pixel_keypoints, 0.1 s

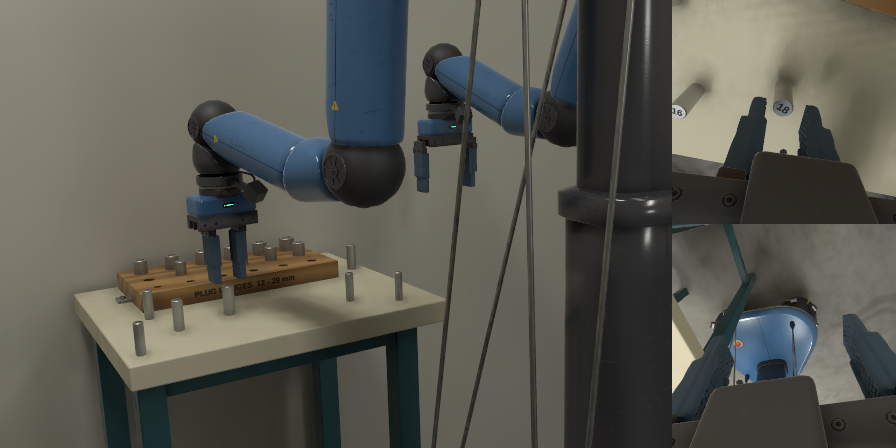R 211 -79 1492, 5 98 19, 90 -13 42, 94. L -166 74 1192, 5 98 19, 84 -15 52, 30. Base. Camera 358, -5 -98 -19

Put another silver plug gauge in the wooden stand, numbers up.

R607343500 L386472503 B500500500
